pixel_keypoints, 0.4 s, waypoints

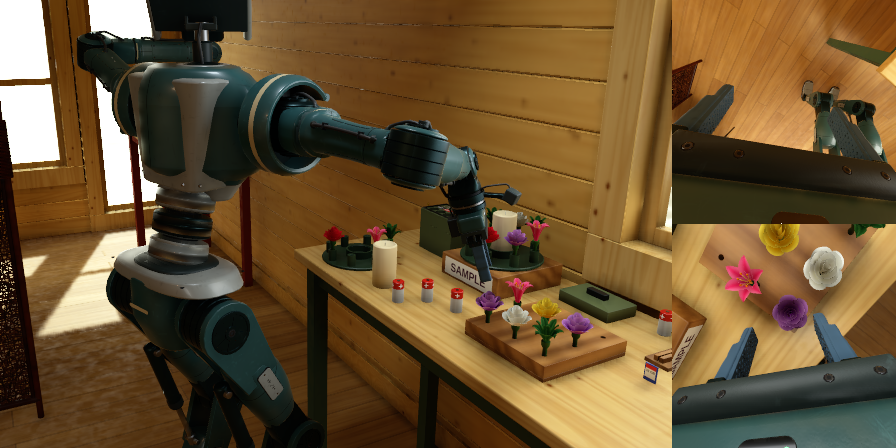R 287 85 1266, 29 93 23, -22 29 -93, 66. L -353 -273 1870, -1 95 30, 75 20 -63, 110. Base. Camera 595, 1 -95 -30

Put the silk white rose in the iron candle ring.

R651510452668588452666615450 L374293500390361500362352500 B500500500
